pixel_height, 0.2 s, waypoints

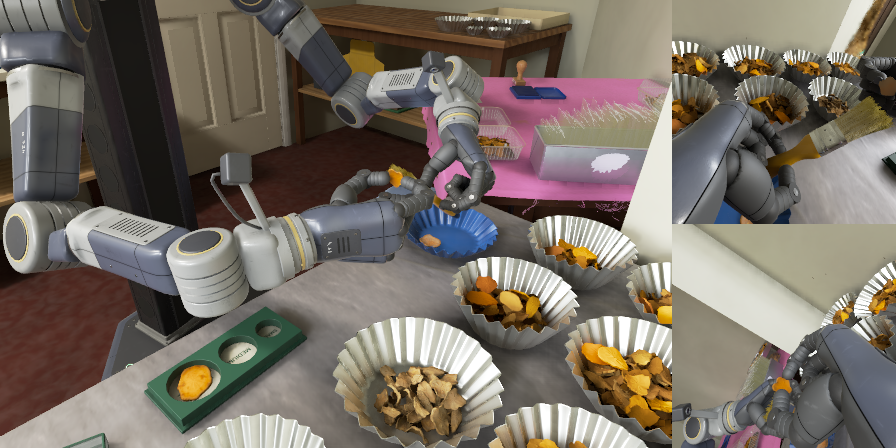R 69 233 495, 48 -12 87, 88 0 -48, 5, tips 18 33 106, 18 60 108, 7 45 64, -10 42 58, -22 41 52. L 131 318 573, -59 65 -48, -63 0 78, 4, tips 18 -33 106, 18 -58 108, 6 -45 62, -10 -43 56, -22 -42 51. Base. Camera 405, -1 51 86, 100 2 0

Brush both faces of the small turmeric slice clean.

R398177172500500500495t500502499i501495498m500500500r500500500l500500500 L434208086500500500496t501493497i501508497m500501501r500500500l501501501 B500500500
